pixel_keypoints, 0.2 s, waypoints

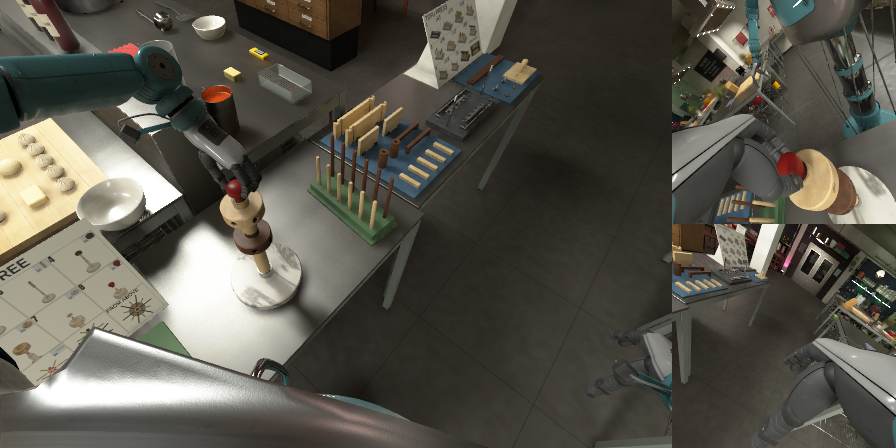R 449 229 542, -12 48 87, 71 -57 41, 96, tips 15 -12 123, 21 106 124, 4 106 125. L -195 -71 637, 0 59 81, -92 -31 23, 30, tips 15 -24 124, 20 -69 125, 4 -68 125. Base. Camera 856, 0 -59 -81

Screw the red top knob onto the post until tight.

R844691500t500500500 L381370500394436503404451497t502465486i500525491m501512495 B500500500
